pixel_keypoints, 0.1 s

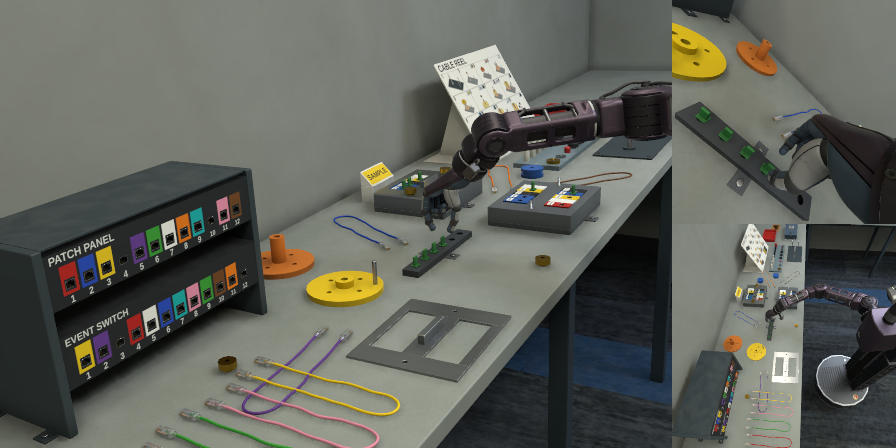R 198 4 1449, 8 95 32, -85 -11 52, 13, tips 13 22 104, 13 58 105, 5 37 62, -8 34 56, -18 33 50. Base. Camera 529, -8 -95 -32

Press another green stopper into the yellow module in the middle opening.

R602410500611502501598500499t500499500i500500500m500500500r500500500l500500499 B500500500
